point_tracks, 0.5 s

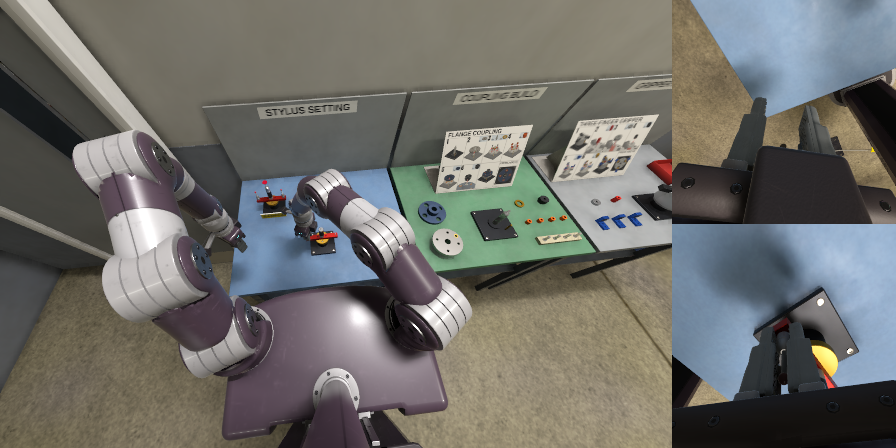R -119 50 944, 0 51 86, 29 -82 48, 13. L -340 74 780, 0 50 87, 88 41 -23, 34. Base. Camera 1792, 0 -50 -86
0: (303.3, 220.0, 0.840)
1: (305.4, 238.1, 0.936)
2: (308.1, 231.5, 0.952)
10: (222.4, 227.7, 0.676)
11: (243.4, 247.6, 0.774)
12: (231.3, 240.9, 0.786)
base: (0.000, 0.000, 0.000)

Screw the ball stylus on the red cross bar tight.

0: (303.2, 220.1, 0.840)
1: (302.9, 238.8, 0.934)
2: (310.5, 230.9, 0.953)
10: (222.4, 227.7, 0.676)
11: (243.3, 247.6, 0.774)
12: (231.3, 240.9, 0.786)
